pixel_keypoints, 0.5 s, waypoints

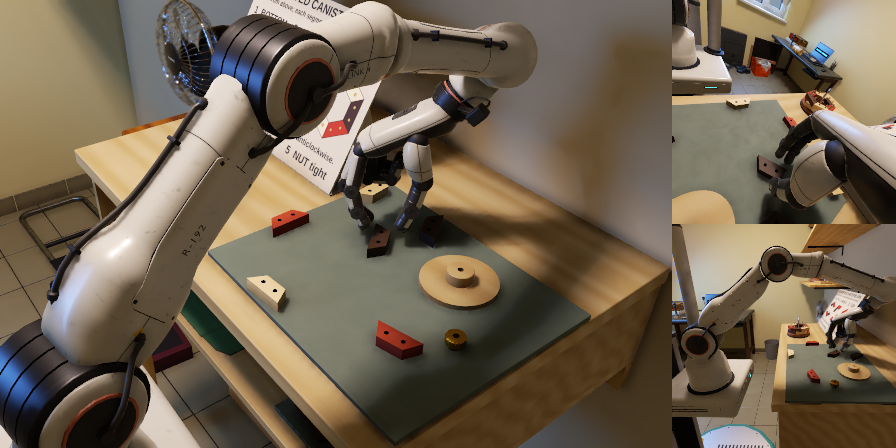R 74 -10 1076, -6 90 43, -97 -15 18, 34, tips 22 39 176, 33 94 178, 9 94 178, -14 57 94, -30 56 85. Base. Camera 661, 2 -82 -57

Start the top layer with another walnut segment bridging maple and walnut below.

R553396512559507513533502510t500506500i500493500m500492500r500500500l500500500 B500500500
